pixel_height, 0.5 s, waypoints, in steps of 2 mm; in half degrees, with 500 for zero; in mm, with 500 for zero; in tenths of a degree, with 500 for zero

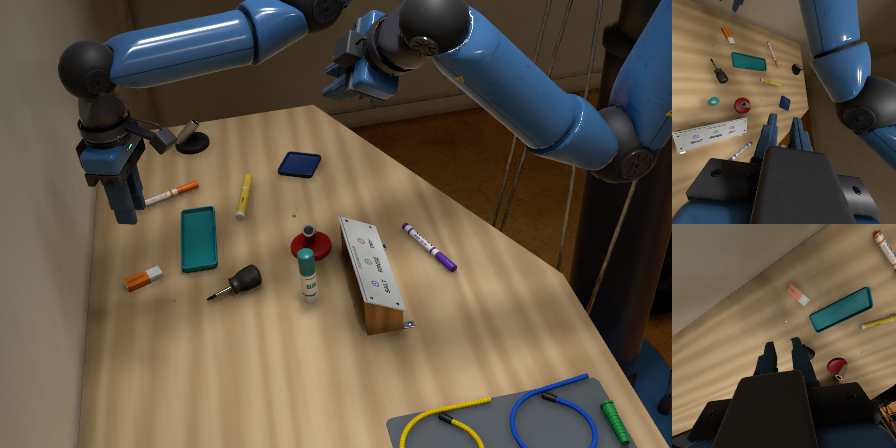R -344 690 900, 0 100 0, 16 0 99, 24. L -32 515 919, -50 63 59, 18 -59 79, 20. Base. Camera 1681, -4 63 77, 100 7 0

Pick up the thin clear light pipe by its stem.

R149271432 L342160520 B500500500
